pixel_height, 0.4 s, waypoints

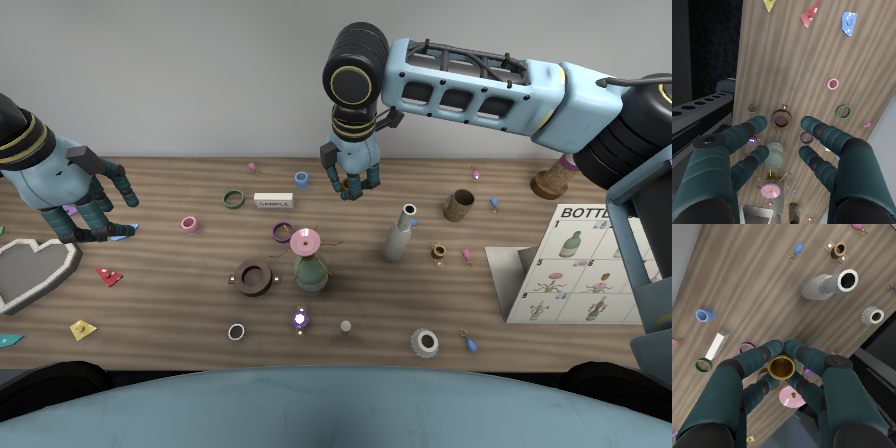R 27 413 314, 1 100 1, 57 0 -82, 0, tips 19 -8 131, 19 7 131, -19 8 131, -19 -12 130. L -316 353 213, 1 100 1, -22 0 98, 34, tips 19 25 131, 19 -25 131, -19 -25 131, -19 25 131. Base. Head 0 60. Camera 683, 0 87 50, 100 0 0

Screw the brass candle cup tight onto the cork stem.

R350185270500500500500t499500500i500500500m500499500r500500500 L114215331500500500500t500501500i500501500m500500500r500500500 B435562501 E500500
